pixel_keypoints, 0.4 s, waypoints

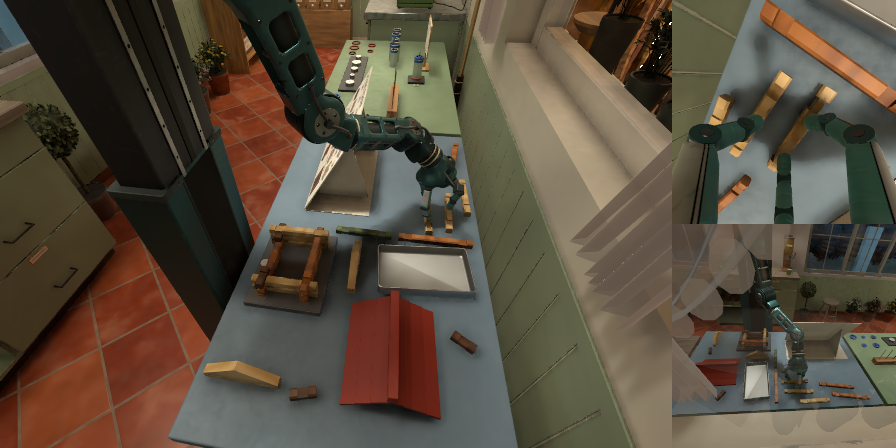R 276 -51 913, 20 70 68, -97 5 23, 56, tips 0 -36 153, 31 18 152, -32 18 153. Base. Camera 666, -3 -70 -71

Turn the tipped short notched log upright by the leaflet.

R597424508613474507582477509t500500500i500500500m500500500 B500500500
